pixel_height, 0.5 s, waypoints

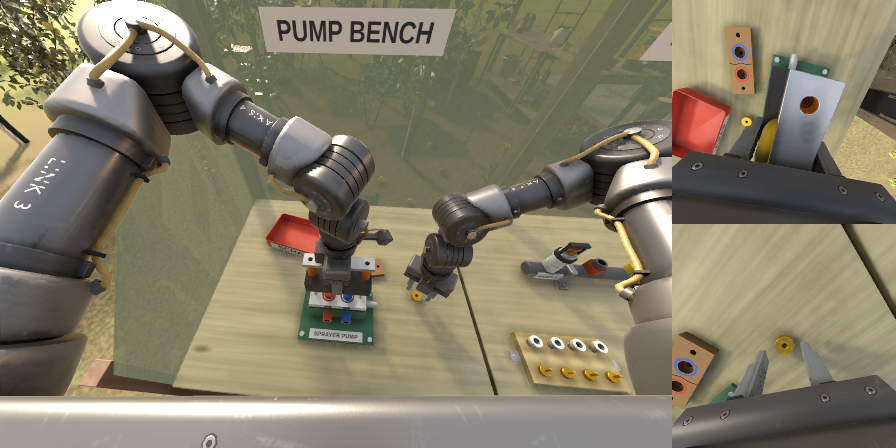R 234 604 260, 0 100 0, 83 0 -56, 46. L 5 463 234, 0 100 0, -9 0 -100, 56. Base. Head 0 50. Camera 649, 0 77 64, 100 0 0

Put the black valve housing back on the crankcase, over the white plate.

R417293026 L337280164500500500490 B500500500
